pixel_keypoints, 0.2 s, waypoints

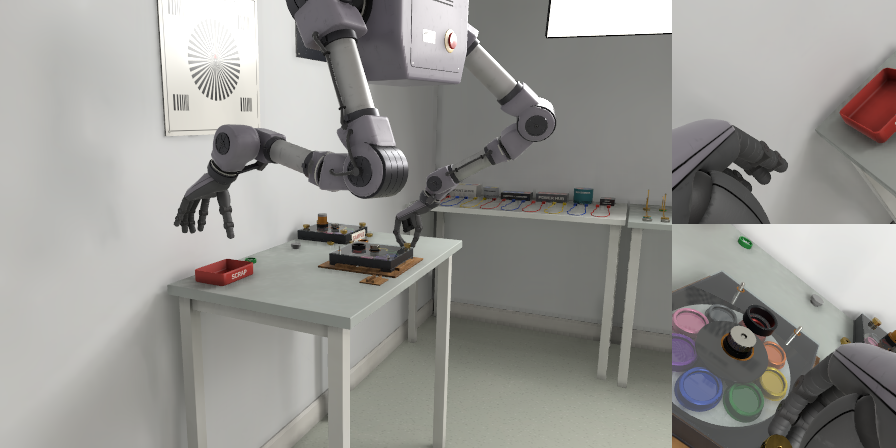R 220 57 1698, 0 98 17, -88 -8 47, 16, tips 15 31 124, 22 63 125, 5 62 125, -12 43 55, -28 40 51. L -275 14 1237, 0 98 19, 78 11 -61, 96, tips 15 12 123, 26 -105 124, 5 -107 125, -16 -106 122, -40 -102 103. Base. Camera 434, 0 -98 -19

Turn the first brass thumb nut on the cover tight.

R571469499572527500567526500t501511497i500495498m500495498r500499501l500500500 L374428500t500500500m500500500r500500500 B500500500
